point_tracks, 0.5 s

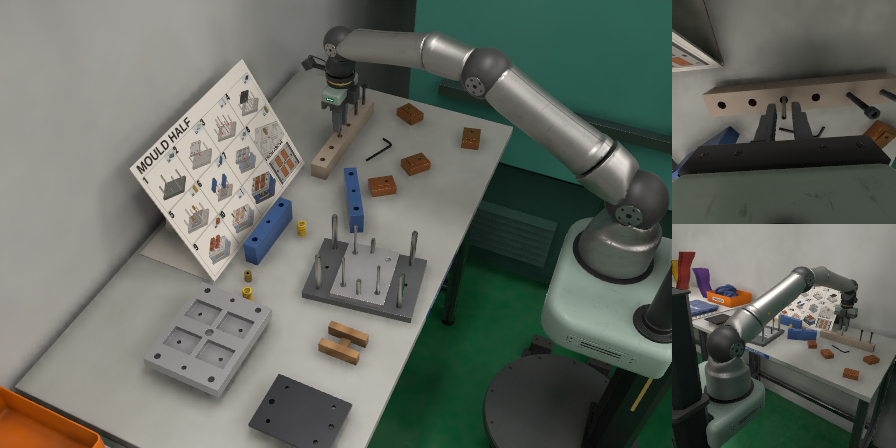R 10 -250 1709, 0 70 72, 42 -65 63, 20. Base. Camera 1991, 0 -70 -72
0: (339.1, 81.2, 1.623)
1: (335.6, 126.6, 1.697)
2: (342.4, 117.6, 1.722)
base: (0.000, 0.000, 0.000)

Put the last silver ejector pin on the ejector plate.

0: (339.1, 84.6, 1.630)
1: (337.2, 127.4, 1.710)
2: (340.6, 122.9, 1.722)
